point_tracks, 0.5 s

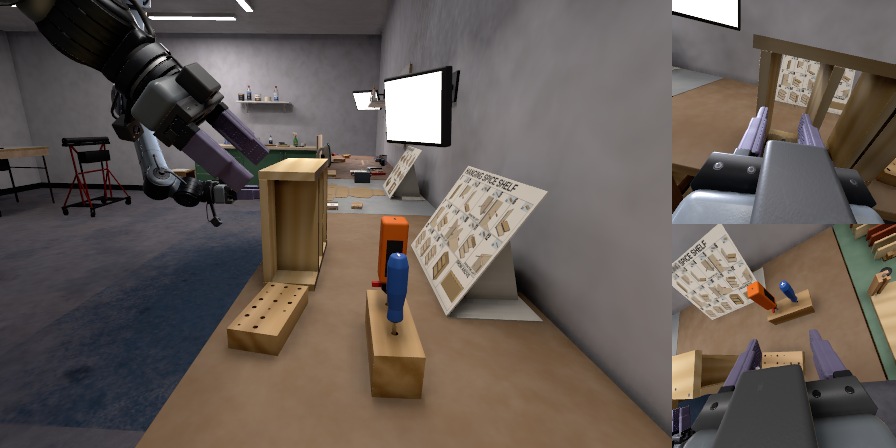R -111 -75 411, 69 63 36, -7 55 -83, 70. L -219 -93 962, 100 0 6, 6 28 -96, 45. Base. Camera 1227, 2 -96 -28
0: (162.9, 88.2, 0.368)
1: (256.3, 149.9, 0.449)
2: (235.3, 178.7, 0.374)
10: (218.5, 191.3, 0.955)
11: (258.3, 193.6, 0.931)
12: (261.9, 189.4, 0.993)
base: (0.000, 0.000, 0.000)

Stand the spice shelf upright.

0: (163.2, 88.7, 0.368)
1: (256.4, 150.1, 0.450)
2: (235.6, 178.9, 0.375)
10: (218.5, 191.2, 0.956)
11: (258.3, 193.5, 0.931)
12: (261.9, 189.3, 0.994)
base: (-0.019, -0.022, -0.121)
